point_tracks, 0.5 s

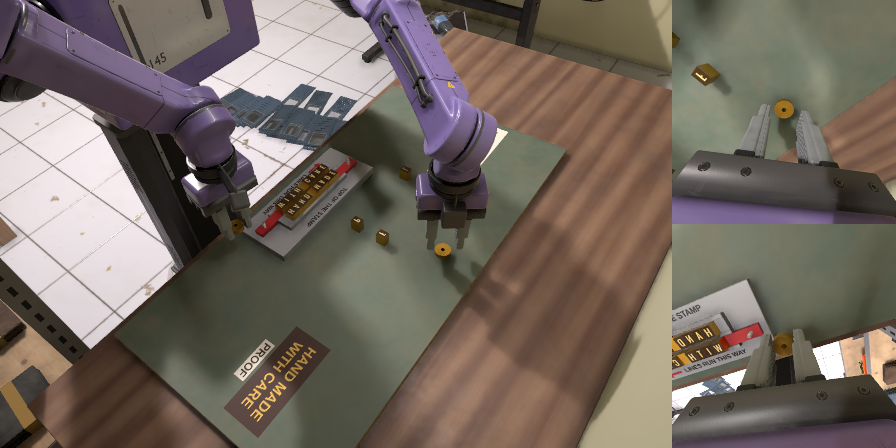R -164 1 820, 8 65 76, -74 55 -39, 24. L 171 23 794, 8 64 76, 100 -2 -8, 34. Camera 687, -8 -64 -76
0: (215.3, 169.6, 0.729)
1: (245.2, 216.0, 0.828)
2: (223.0, 231.0, 0.811)
10: (451.3, 183.8, 0.703)
11: (461.1, 237.0, 0.792)
12: (426.4, 237.7, 0.797)

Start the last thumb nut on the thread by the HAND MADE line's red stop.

0: (241.1, 159.6, 0.746)
1: (256.2, 206.0, 0.848)
2: (257.8, 220.6, 0.826)
10: (451.6, 183.7, 0.703)
11: (461.4, 236.9, 0.792)
12: (426.7, 237.6, 0.796)
